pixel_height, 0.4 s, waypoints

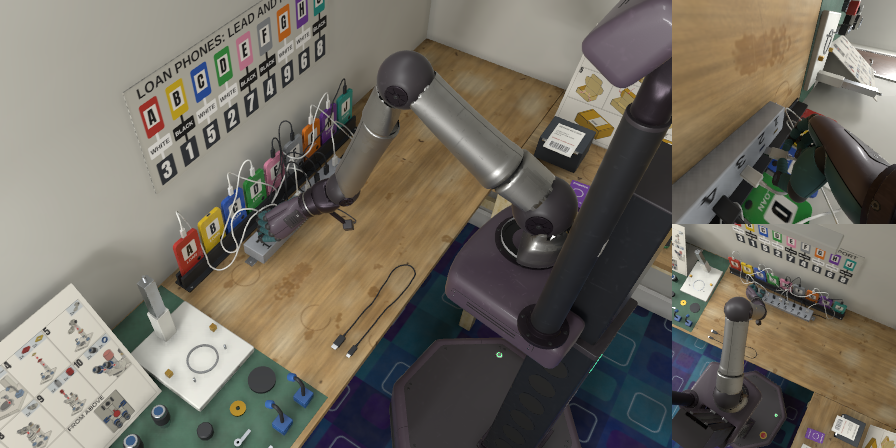R -171 1099 942, -65 50 57, -54 22 -81, 5, tips 18 33 107, 18 59 108, 7 45 64, -10 43 57, -21 41 52. Base. Camera 1168, 0 76 65, 100 0 0

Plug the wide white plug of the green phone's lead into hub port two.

R263223063504500500495t500502499i501496498m500500500r500500500l500500500
